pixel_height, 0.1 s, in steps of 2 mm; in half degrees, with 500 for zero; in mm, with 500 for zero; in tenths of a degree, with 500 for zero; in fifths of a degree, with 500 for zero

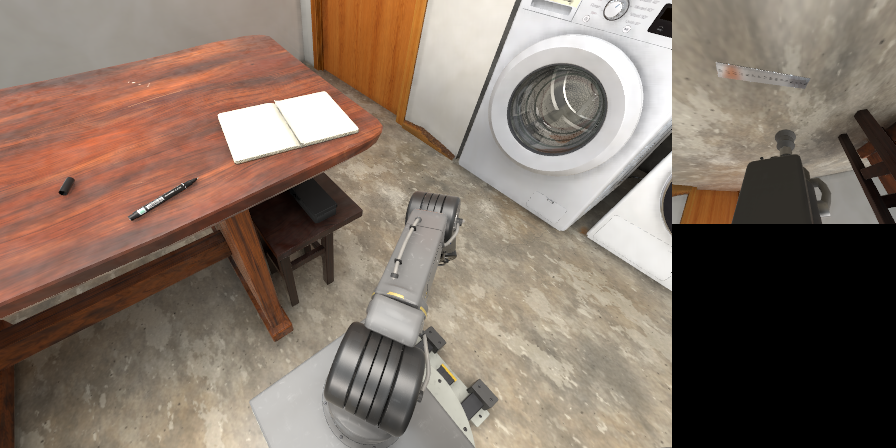R 277 945 586, -29 93 24, -74 -5 -67, 40. Base. Head -35 50. Camera 1062, 0 77 64, 100 0 0

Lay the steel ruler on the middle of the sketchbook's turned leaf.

R409271037484499480500 B500500500
